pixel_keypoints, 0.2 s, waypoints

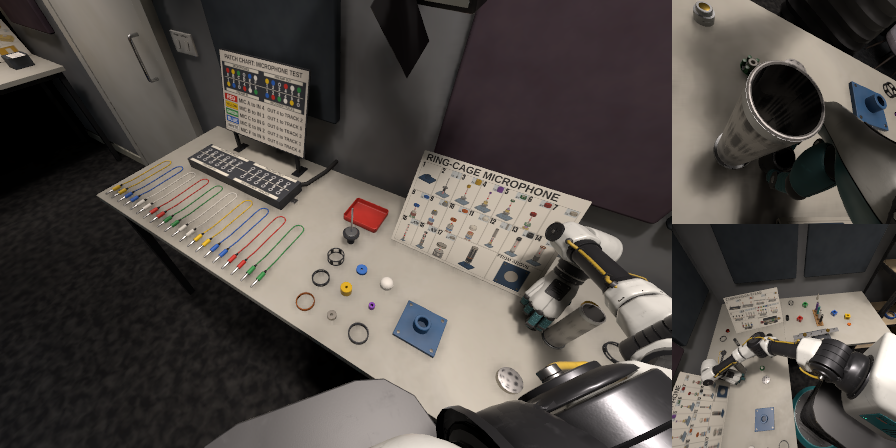R 519 241 714, 15 65 75, -77 55 -32, 27, tips 15 25 125, 24 67 126, 6 68 125, -10 40 66, -22 40 59. Base. Head -18 48. Camera 736, 0 -67 -75

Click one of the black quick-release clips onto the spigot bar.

R722608500704633497698645504t501509498i499496499m500497499r500500500l501500499
